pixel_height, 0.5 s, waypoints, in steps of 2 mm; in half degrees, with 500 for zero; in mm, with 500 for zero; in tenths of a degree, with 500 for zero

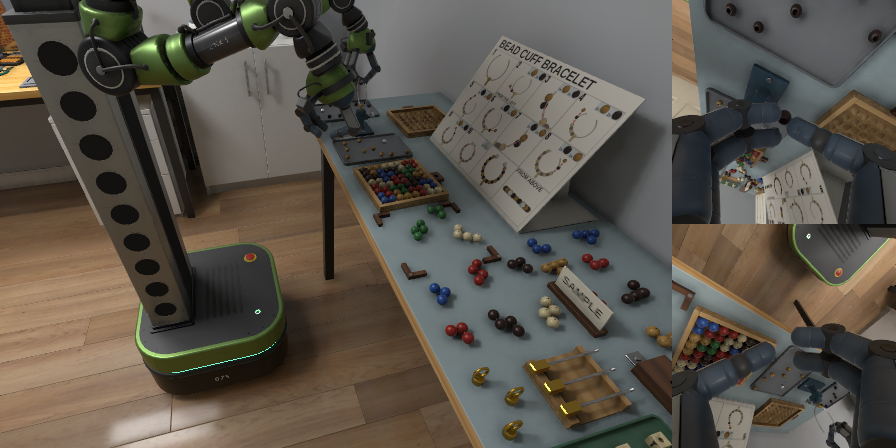R -16 350 704, -7 97 25, -86 -18 48, 13, tips 0 -16 129, 12 14 130, -12 14 130. L 80 403 1145, 5 91 -41, 81 21 55, 4, tips 0 11 130, 12 -11 131, -12 -9 130. Base. Camera 1308, 0 63 77, 100 0 0

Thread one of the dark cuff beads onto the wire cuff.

R326135479500500500501t500500500i500500500m500500500 L364066485454486500498t500500500i500501500m500500500 B500500500
